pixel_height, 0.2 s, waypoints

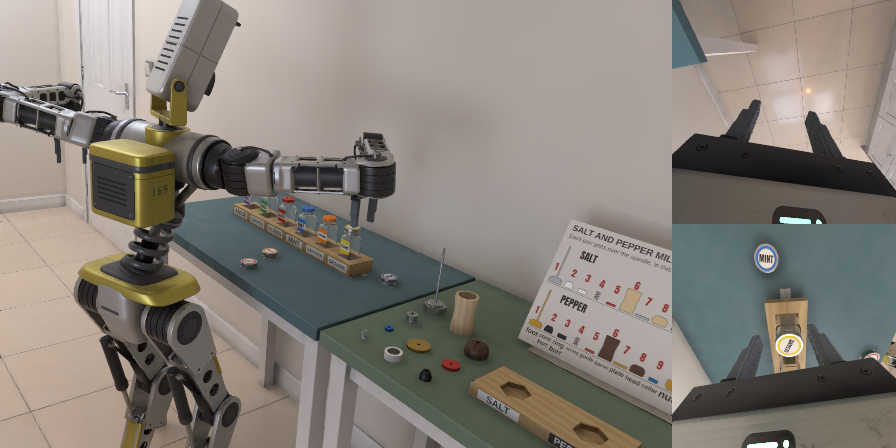R 120 493 1541, 0 100 0, -64 0 -77, 63. L -797 482 1859, 0 100 0, -96 0 -30, 63. Base. Camera 644, 3 32 95, 100 -10 0

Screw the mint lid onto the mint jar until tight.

R372231127500458500507 L071158163 B500500500
